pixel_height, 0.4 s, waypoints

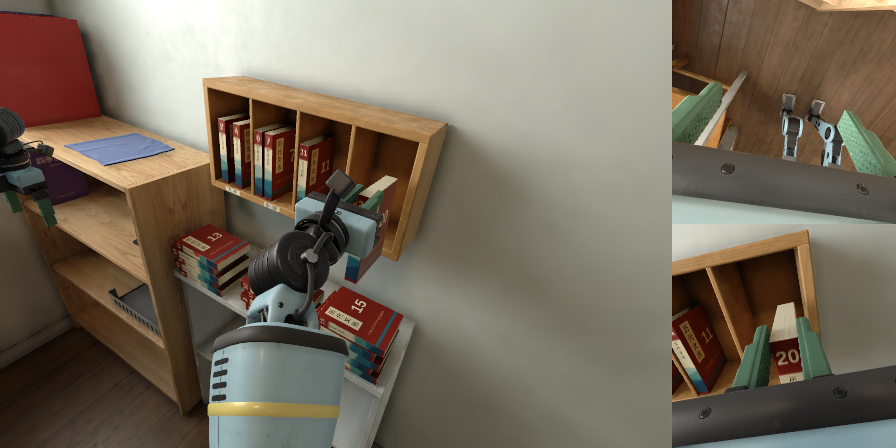R 76 221 460, 49 -7 87, 87 -3 -49, 25. L -679 463 670, 0 100 0, 93 0 -36, 110. Base. Camera 685, 6 52 85, 99 -12 0

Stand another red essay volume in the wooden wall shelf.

R371193470502501502476 L032213222 B500500500
